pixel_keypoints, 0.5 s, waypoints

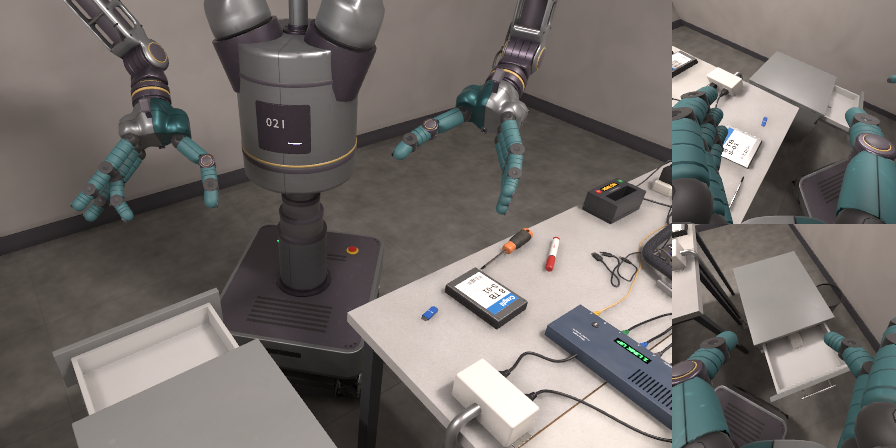R -361 -44 1109, 21 95 -25, -97 17 -18, 146, tips 0 -94 232, 37 161 210, 0 81 234, -37 161 210. L 243 -108 1078, -52 80 -31, -84 -43 32, 202, tips 0 120 232, 37 -117 234, 0 -117 234, -37 -117 234. Camera 1052, 1 -82 -57

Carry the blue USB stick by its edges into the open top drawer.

R375400463413477469351489484t500518499i500503497m500477500r500503497 L662327564601368539700412576i500500500m500500500r500500500
